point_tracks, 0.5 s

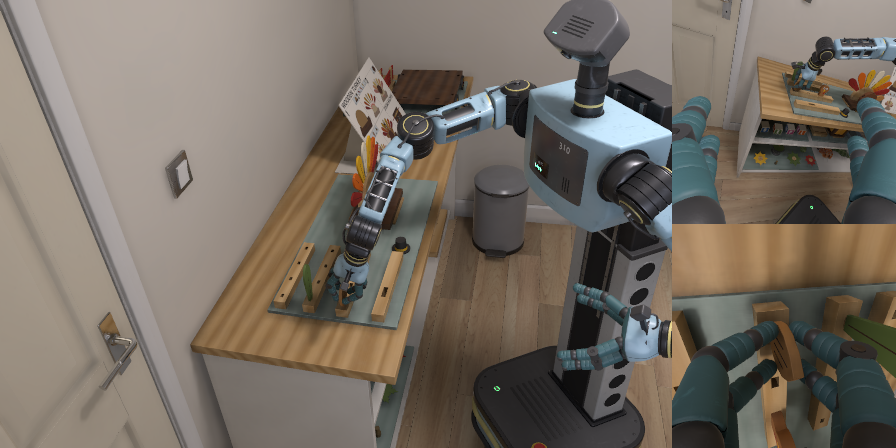R 18 176 1558, -21 70 68, -94 -33 6, 7, tips 19 -12 131, 19 11 132, -19 14 131, -19 -14 131. L 416 178 1063, -81 -4 59, 38 -80 46, 112, tips 19 66 131, 19 -66 131, -19 -66 131, -19 66 131. Base. Camera 1125, -10 -81 -58
0: (352.9, 260.9, 1.476)
1: (347.0, 293.8, 1.557)
2: (337.1, 290.3, 1.558)
3: (0.019, -0.012, 0.131)
4: (0.019, 0.011, 0.132)
5: (-0.019, 0.014, 0.131)
6: (-0.019, -0.014, 0.131)
10: (651.1, 336.0, 0.992)
11: (581.7, 293.0, 1.093)
12: (566.6, 359.9, 1.032)
13: (0.019, 0.066, 0.131)
14: (0.019, -0.066, 0.131)
15: (-0.019, -0.066, 0.131)
16: (-0.019, 0.066, 0.131)
base: (0.000, 0.000, 0.000)

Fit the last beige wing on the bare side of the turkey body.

0: (352.9, 261.1, 1.477)
1: (345.8, 293.6, 1.557)
2: (338.4, 290.9, 1.559)
3: (0.019, -0.009, 0.130)
4: (0.019, 0.006, 0.130)
5: (-0.019, 0.010, 0.130)
6: (-0.019, -0.008, 0.130)
10: (651.0, 336.2, 0.992)
11: (581.6, 293.1, 1.093)
12: (566.5, 360.0, 1.032)
